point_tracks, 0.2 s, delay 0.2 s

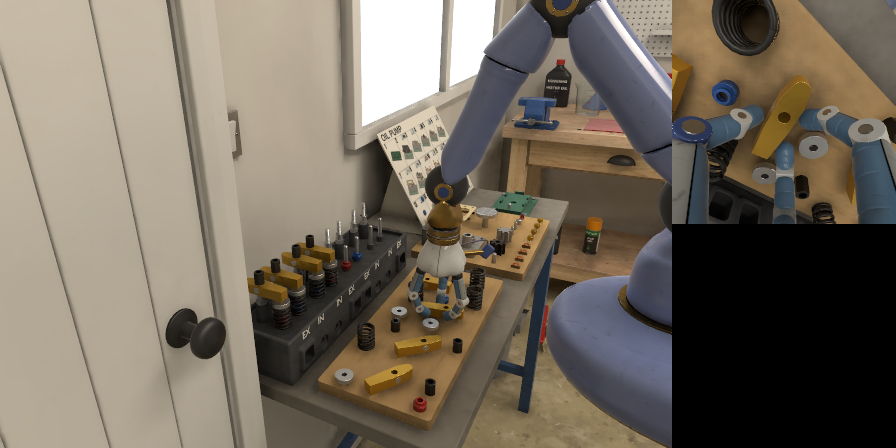R 196 163 991, 2 91 41, -34 39 -86, 34, tips 0 -29 147, 20 12 145, -19 12 145. Base. Camera 594, -3 -92 -40
0: (440.8, 252.2, 0.942)
1: (439.2, 300.3, 1.015)
2: (434.5, 315.3, 0.968)
3: (0.000, -0.029, 0.147)
4: (0.020, 0.012, 0.145)
5: (-0.019, 0.012, 0.145)
base: (0.000, 0.000, 0.000)

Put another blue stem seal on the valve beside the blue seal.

0: (441.3, 244.2, 0.937)
1: (440.8, 292.5, 1.011)
2: (433.7, 308.6, 0.961)
3: (0.000, -0.028, 0.147)
4: (0.024, 0.014, 0.146)
5: (-0.025, 0.014, 0.146)
